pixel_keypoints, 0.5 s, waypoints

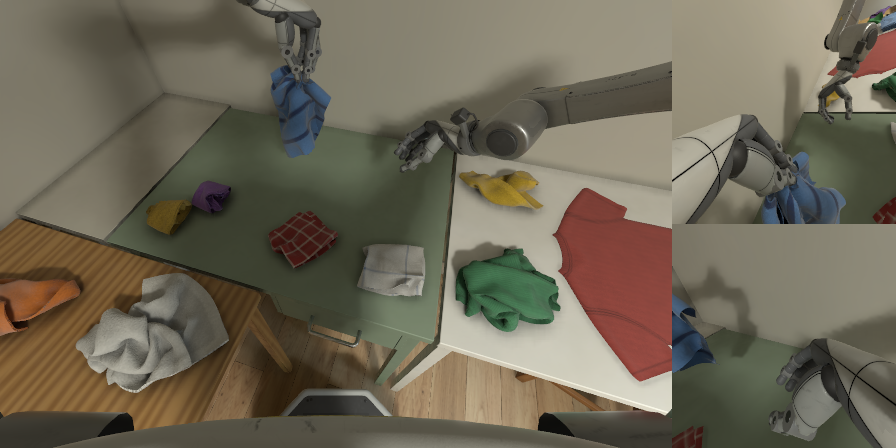R 157 -151 671, -65 47 60, 5 -77 64, 36, tips 14 24 134, 25 77 136, 6 76 136, -11 77 131. L -67 -294 563, 0 59 80, -84 44 -32, 0, tips 17 -44 135, 25 -53 135, 10 -58 136, -11 -52 131. Base. Head 0 53. Camera 1394, 0 -59 -80

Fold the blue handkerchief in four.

R590365552545415540544395530t500500500i500501499m500500500r500501501 L457164482459278487469277481t505460478i494523488m496515492r500500499 B500500500 E500500
